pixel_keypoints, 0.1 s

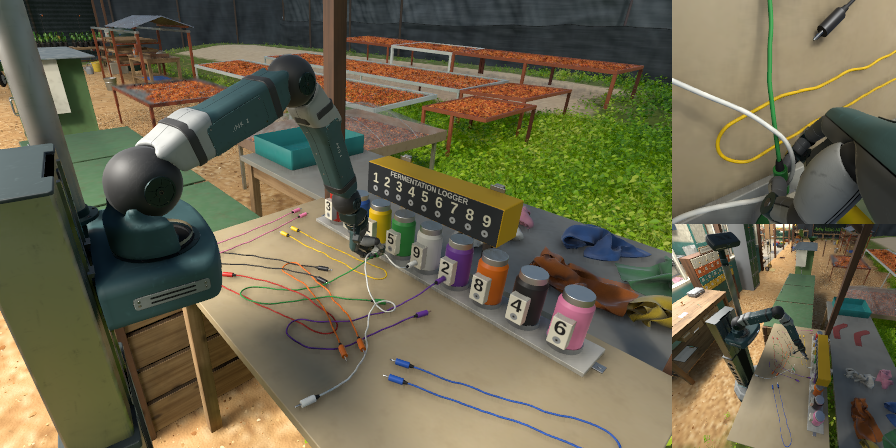R 131 91 1205, 81 48 33, -53 36 77, 0, tips 20 34 107, 18 58 109, 5 40 64. Base. Camera 1540, 0 -89 -46

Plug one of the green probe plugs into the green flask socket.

R511516501545543501541546501t501522485i505478484m500500500 B500500500
